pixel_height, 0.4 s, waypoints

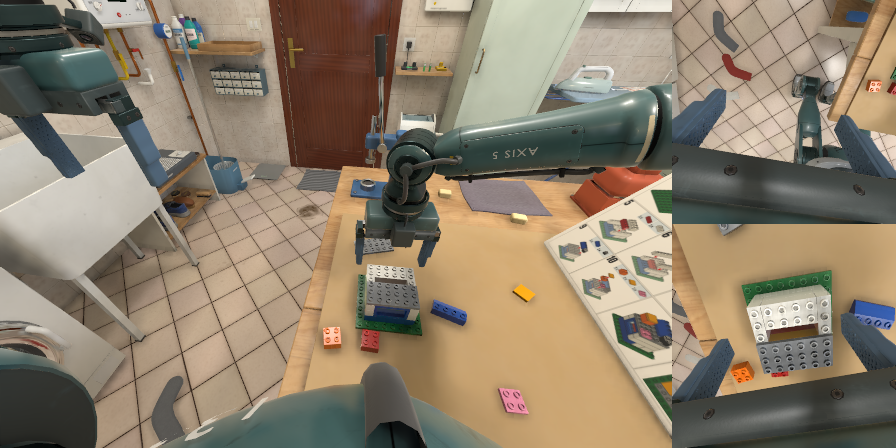R 104 361 310, 0 100 0, 100 0 -5, 108. L -274 150 269, 0 100 0, 99 0 -16, 110. Base. Camera 487, 0 66 75, 100 0 0

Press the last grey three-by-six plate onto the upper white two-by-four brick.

R380226118501486500502 L111169336 B500500500
